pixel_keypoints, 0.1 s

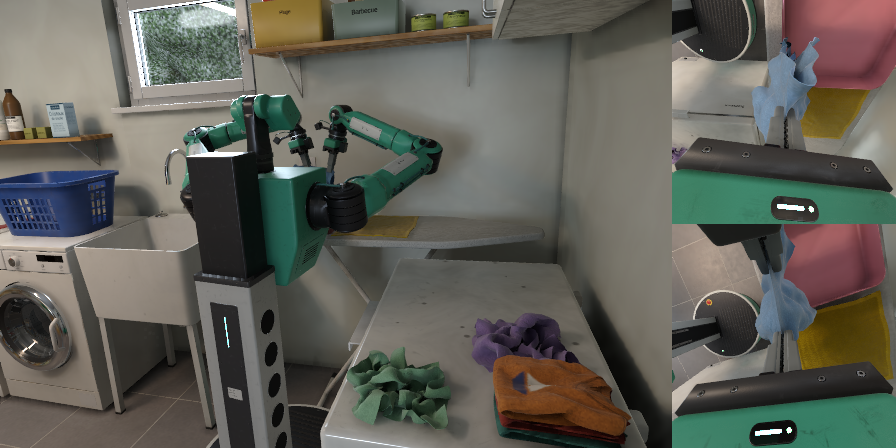R -22 -210 1757, -19 91 37, 42 -27 87, 2. L -107 -214 1796, 29 95 14, 41 -26 87, 2. Base. Camera 551, -6 -96 -26

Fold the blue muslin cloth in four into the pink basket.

R499371500 L463373500472416497472418503 B500500542
